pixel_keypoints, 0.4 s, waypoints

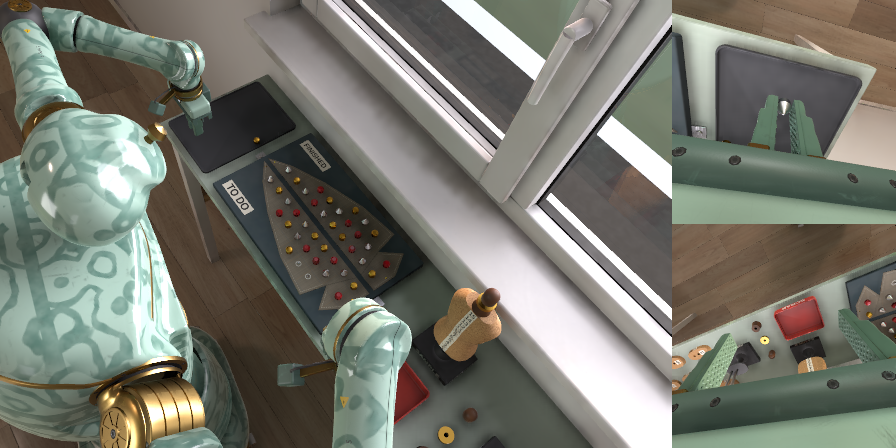R 18 227 740, -7 49 87, -44 -80 42, 110. L -334 -231 1253, -9 48 87, -59 -73 34, 15. Base. Camera 1847, 7 -49 -87

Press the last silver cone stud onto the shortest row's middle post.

R521706500 L388366455391411457395419461 B500500500
